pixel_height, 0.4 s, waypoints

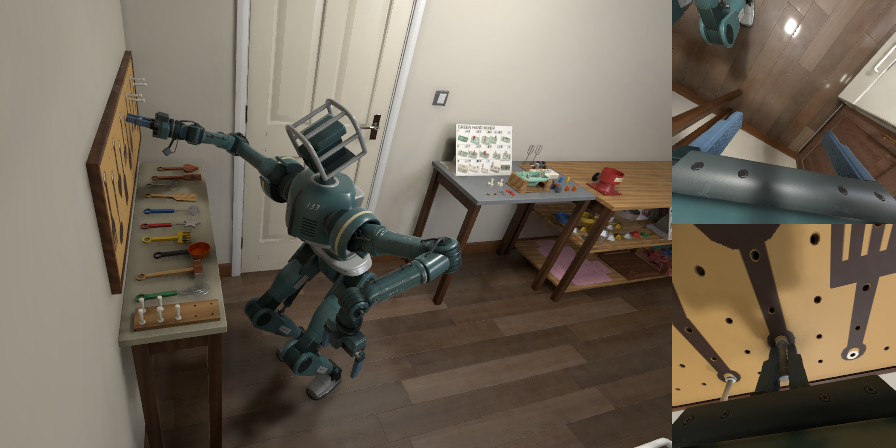R -613 551 1331, -91 -26 -31, 32 0 -95, 11. L 152 904 727, 0 100 0, 65 0 -76, 110. Base. Camera 961, 8 54 84, 99 -15 0

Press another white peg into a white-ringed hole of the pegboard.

R130118409500500500518 L339356058 B500500500
